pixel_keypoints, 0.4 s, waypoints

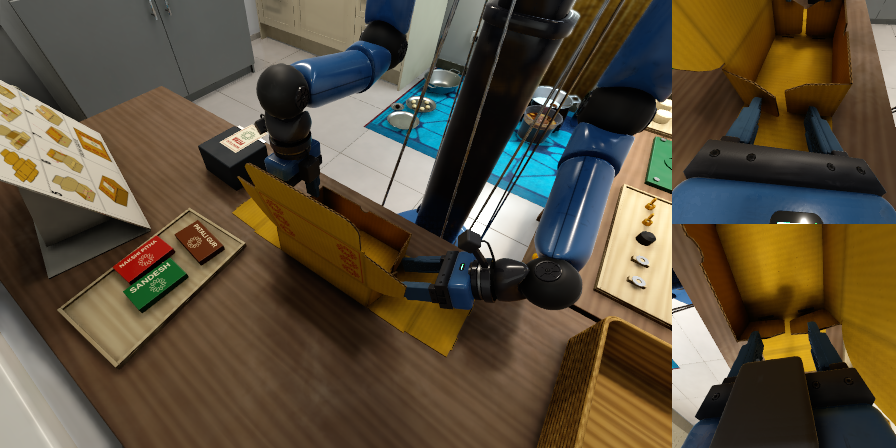R -70 -47 633, 3 66 75, -60 62 -51, 64. L 125 97 584, -81 5 58, 48 -51 71, 60. Base. Camera 1308, 2 -63 -78

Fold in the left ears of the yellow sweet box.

R456394508478448509449488505 L608559532552540524537575534 B500500500
